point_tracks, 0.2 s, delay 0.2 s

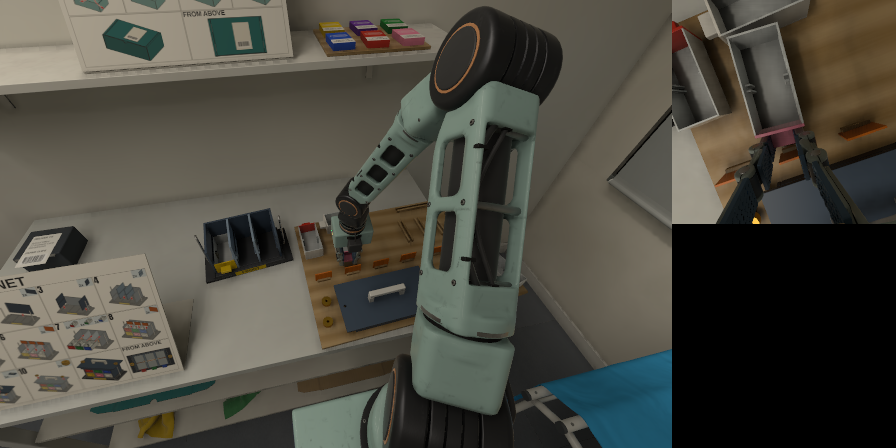R 35 100 844, -2 56 83, 99 -12 11, 26. Base. Head -12 47. Camera 740, 0 -68 -73
0: (349.6, 235.9, 0.744)
1: (339.1, 258.3, 0.841)
2: (354.7, 256.2, 0.846)
base: (0.000, 0.000, 0.000)
head: (-0.211, 0.824)

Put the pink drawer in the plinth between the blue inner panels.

0: (330.7, 227.0, 0.670)
1: (326.1, 252.3, 0.768)
2: (333.4, 251.0, 0.770)
